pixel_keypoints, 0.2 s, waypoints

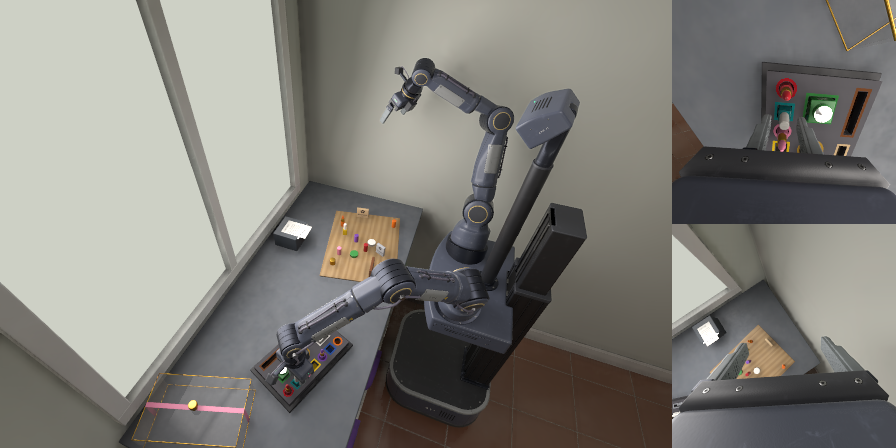R 225 -423 1383, -30 38 87, 77 -44 46, 105. L -119 470 1096, 0 72 69, -74 -47 49, 37. Base. Camera 1169, 0 -72 -70

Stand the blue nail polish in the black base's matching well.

R571305500545344500567330500 L466676499463695499474713499 B500500500
